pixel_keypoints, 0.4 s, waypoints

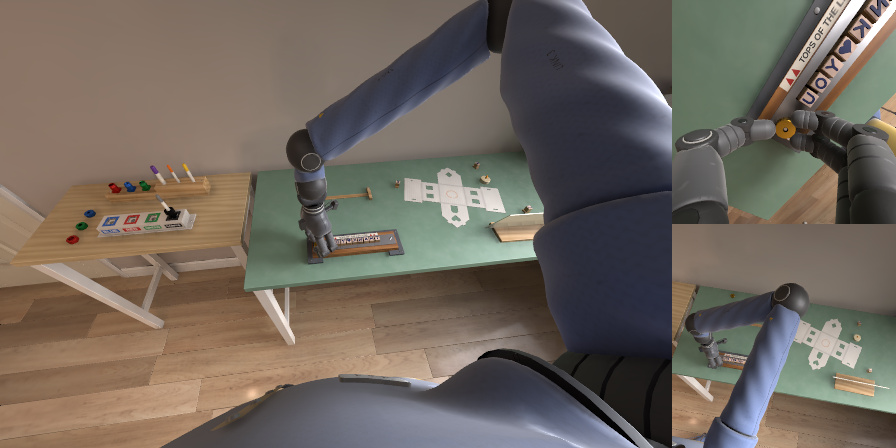R -60 68 807, 0 63 78, 60 62 -50, 17, tips 0 -22 158, 15 17 160, -15 18 161. Base. Camera 1504, 0 -62 -78

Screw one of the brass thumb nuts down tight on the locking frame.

R479495501482526496481533504t500514493i500489495m500489494 B500500500
